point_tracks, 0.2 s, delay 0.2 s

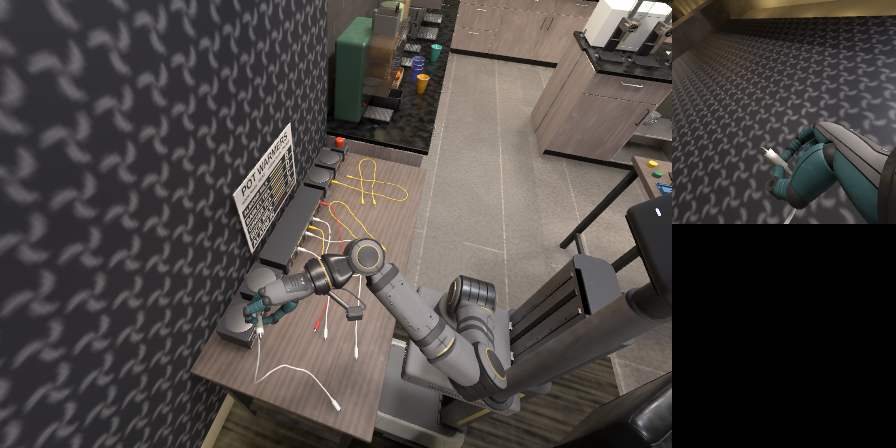R -136 166 518, -64 70 31, -65 -29 -70, 1, tips 15 28 91, 16 47 92, 6 38 52. Base. Camera 1850, 3 -65 -76
0: (297.0, 275.4, 0.480)
1: (259.3, 322.0, 0.525)
2: (248.7, 321.2, 0.510)
3: (0.015, 0.028, 0.091)
4: (0.016, 0.047, 0.092)
5: (0.006, 0.038, 0.052)
base: (0.000, 0.000, 0.000)

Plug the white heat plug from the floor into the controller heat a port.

0: (274.2, 280.3, 0.545)
1: (256.3, 311.2, 0.621)
2: (246.9, 308.3, 0.615)
3: (0.016, 0.044, 0.083)
4: (0.020, 0.030, 0.078)
